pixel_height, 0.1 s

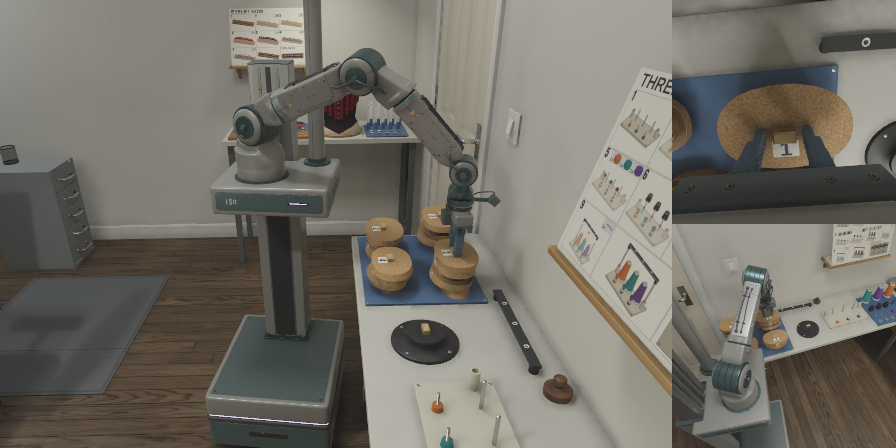R 315 632 1193, 0 100 1, 2 1 -100, 44. Base. Camera 740, -1 42 91, 100 2 0

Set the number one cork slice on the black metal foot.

R454247108500500500495 B500500500
